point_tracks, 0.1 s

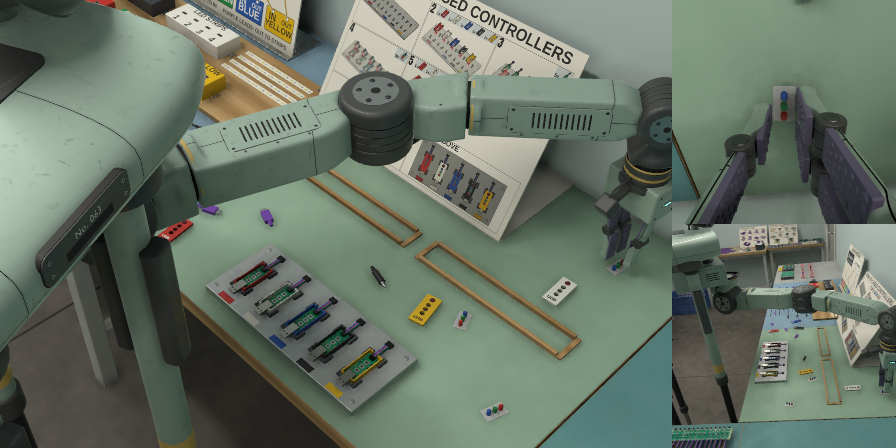R 414 37 1358, 0 72 69, -59 -56 58, 18. Base. Camera 1006, 0 -72 -69
0: (640.9, 186.5, 1.274)
1: (632.7, 256.5, 1.346)
2: (612.3, 241.3, 1.369)
base: (0.000, 0.000, 0.000)

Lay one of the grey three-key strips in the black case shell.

0: (639.0, 193.5, 1.282)
1: (631.0, 262.8, 1.354)
2: (610.8, 247.6, 1.376)
